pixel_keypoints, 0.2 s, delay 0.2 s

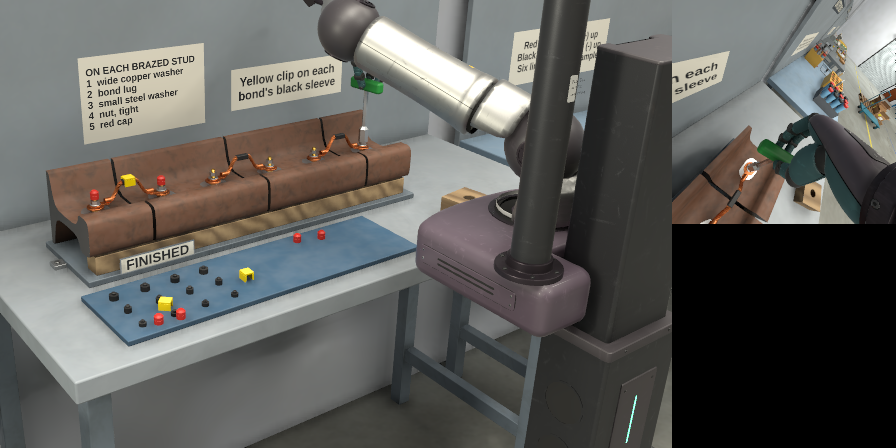R 64 -297 1872, -4 91 41, 69 -28 67, 14, tips 15 33 124, 24 62 125, 5 62 125, -10 43 56, -22 42 51. Base. Camera 1539, 4 -91 -41

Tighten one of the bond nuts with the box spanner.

R532195499527283500531280497t504528488i497485494m500487494r500500500l501499500 B500500500
